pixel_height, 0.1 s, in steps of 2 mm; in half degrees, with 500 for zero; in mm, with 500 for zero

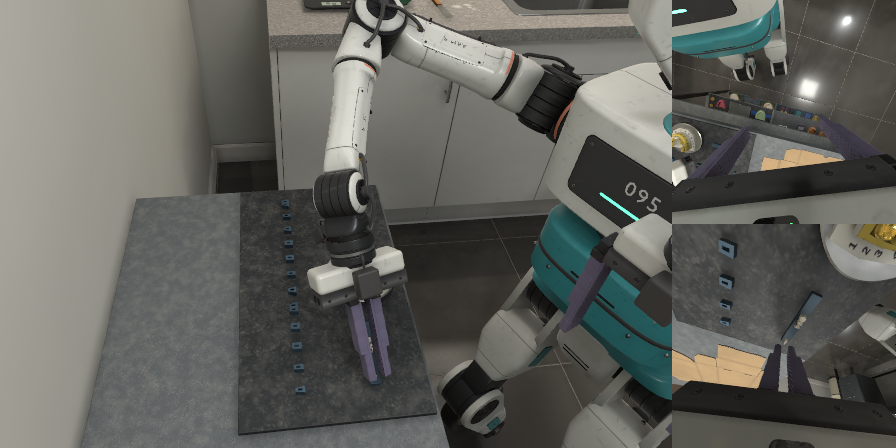R 78 678 398, 23 82 -53, 92 0 40, 12. L 319 490 293, 0 100 0, 51 0 -86, 128. Camera 1584, 2 70 72, 100 -3 0

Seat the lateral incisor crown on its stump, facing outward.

L622367547
